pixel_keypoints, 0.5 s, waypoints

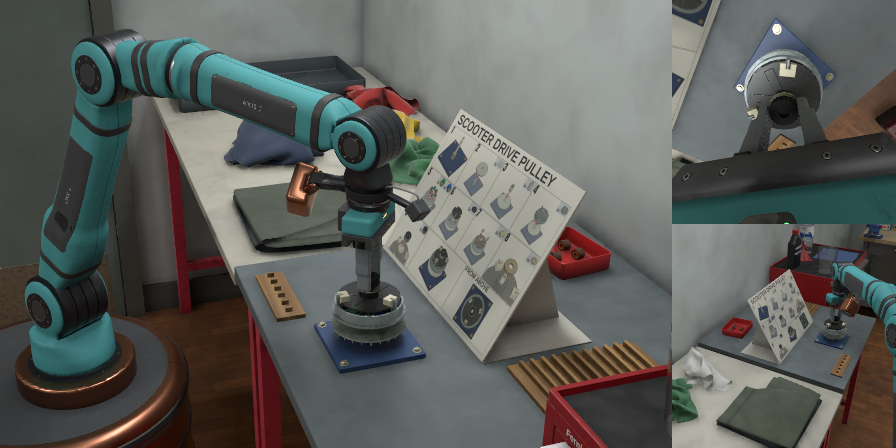R 50 81 1417, 1 91 42, -37 39 -84, 32. Base. Camera 786, -1 -91 -42

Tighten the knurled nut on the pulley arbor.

R532471500538563505524591496 B500500500
